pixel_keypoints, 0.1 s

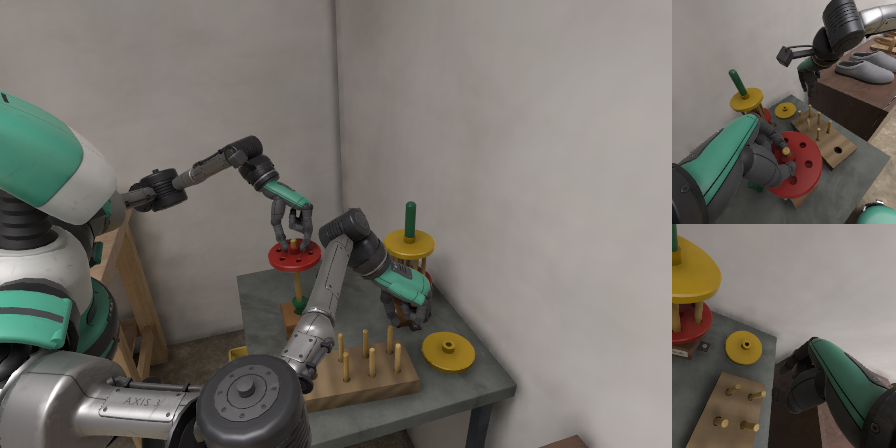R 127 172 763, 5 88 48, 100 -2 -6, 10, tips 15 29 124, 15 64 126, 6 44 75, -10 40 66, -22 39 60. L -88 43 871, 1 100 6, -100 1 8, 9, tips 16 -31 124, 15 -66 125, 6 -45 63, -10 -43 56, -22 -42 51. Base. Camera 687, -4 -88 -48

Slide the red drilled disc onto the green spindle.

R571558500561641500575640500t500500500i500500500m500500500r499500500l500500500 L457465520454550519463550520t502484495i502516495m500500501r500500500l500500500 B500500500
